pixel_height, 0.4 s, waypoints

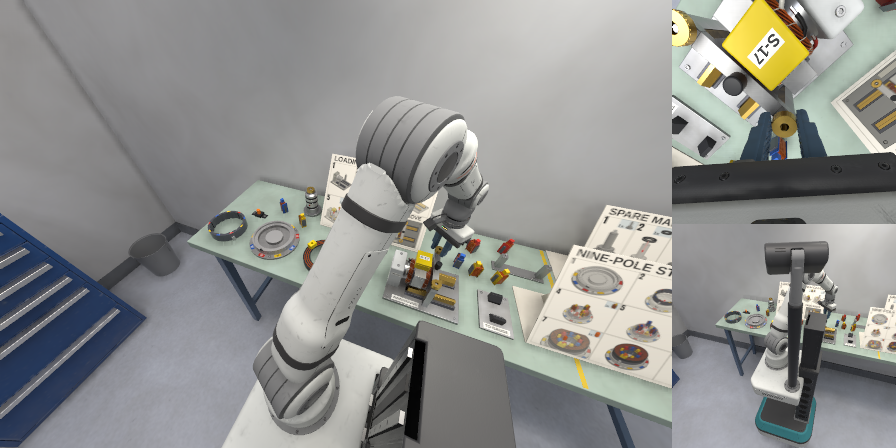R 323 546 446, 2 100 0, -48 1 88, 26. Base. Head -69 44. Camera 691, 0 70 71, 100 0 0

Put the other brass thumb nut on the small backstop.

R437247141501610501474 B500500500
